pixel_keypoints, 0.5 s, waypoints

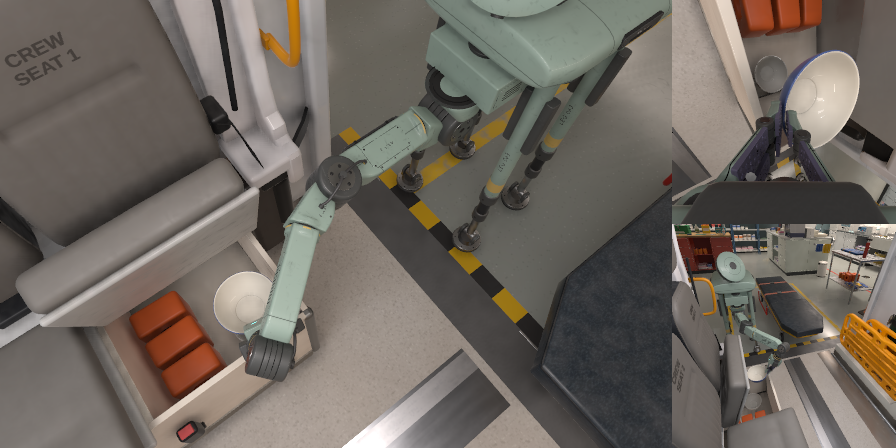R -170 235 1071, -22 1 98, -40 -91 -8, 5. Camera 1524, -1 -44 -90

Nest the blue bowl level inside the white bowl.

R398652655404644640403634642
